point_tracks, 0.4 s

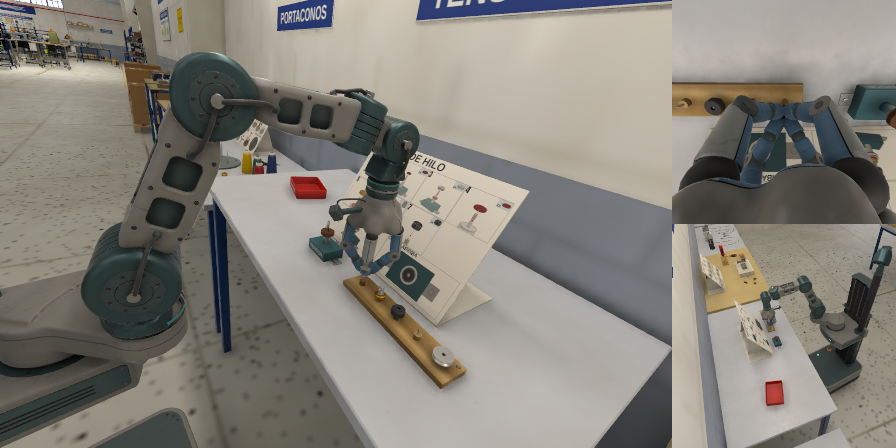R 64 86 641, -12 89 44, 22 -41 88, 5, tips 0 -13 156, 12 0 156, 0 12 156, -12 0 156. Base. Camera 415, 12 -89 -44
0: (376.1, 212.3, 0.588)
1: (364.9, 267.4, 0.629)
2: (366.5, 261.0, 0.652)
3: (0.000, -0.013, 0.156)
4: (0.012, 0.000, 0.156)
5: (0.000, 0.012, 0.156)
6: (-0.012, 0.000, 0.156)
base: (0.000, 0.000, 0.000)

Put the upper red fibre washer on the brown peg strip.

0: (375.1, 214.9, 0.591)
1: (364.4, 269.0, 0.635)
2: (365.7, 263.9, 0.652)
3: (0.000, 0.006, 0.144)
4: (-0.016, 0.000, 0.135)
5: (0.000, -0.018, 0.134)
6: (0.016, 0.000, 0.135)
